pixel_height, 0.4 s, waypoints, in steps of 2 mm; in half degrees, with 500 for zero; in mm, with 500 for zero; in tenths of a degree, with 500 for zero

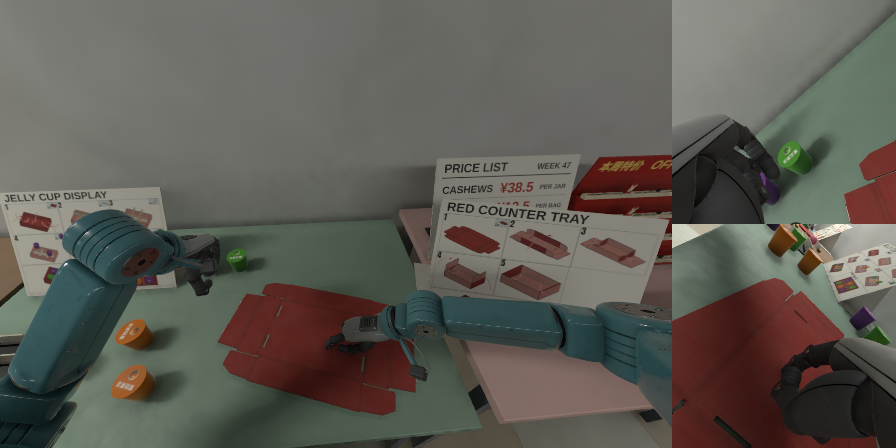R 42 583 228, -11 99 3, -97 -11 21, 0, tips 33 78 94, 28 108 121, 5 40 64. L -257 384 294, 0 100 1, 14 1 -99, 27, tips 16 -17 106, 16 -76 107, 6 -43 74. Base. Camera 1387, 0 64 77, 100 0 0

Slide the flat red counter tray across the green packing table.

R353353400499493498500t501501500i502494502m500500500 L213274501500500500499t500501500i500500500m500500499 B500500500
